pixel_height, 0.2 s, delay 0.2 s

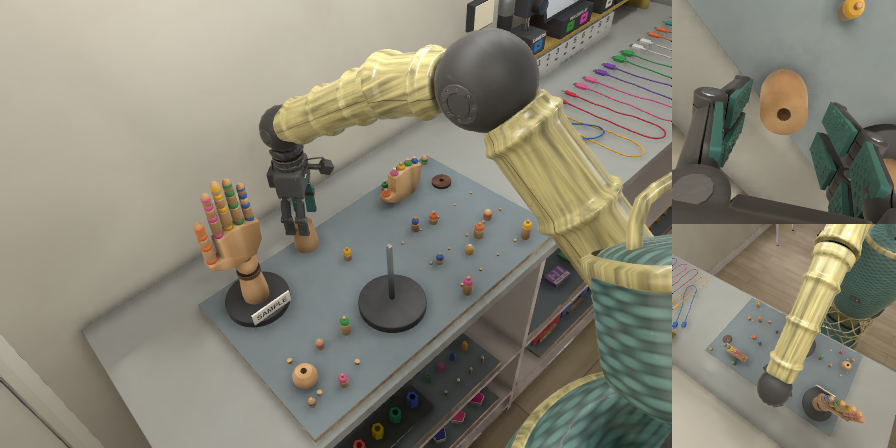R -161 792 860, 0 100 0, -17 0 -99, 64. Camera 892, -7 69 72, 99 11 0

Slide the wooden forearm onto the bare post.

R301221083500499500462
